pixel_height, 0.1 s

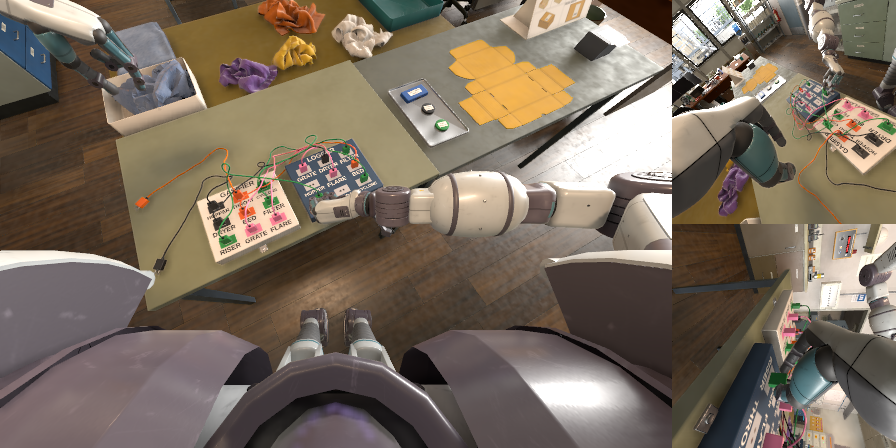R -48 623 327, -37 61 70, -91 -7 -42, 12, tips 20 35 153, 23 78 155, 9 56 79. L -462 342 460, -1 100 0, -96 -1 -26, 19, tips 21 -31 153, 22 -86 155, 9 -55 93. Base. Head 0 69. Camera 695, 0 93 36, 100 0 0

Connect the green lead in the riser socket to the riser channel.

R318193100491503496502t500498500i500502500m500500500 L122083352500500500501t500501501i500500500m500500500 B500500500
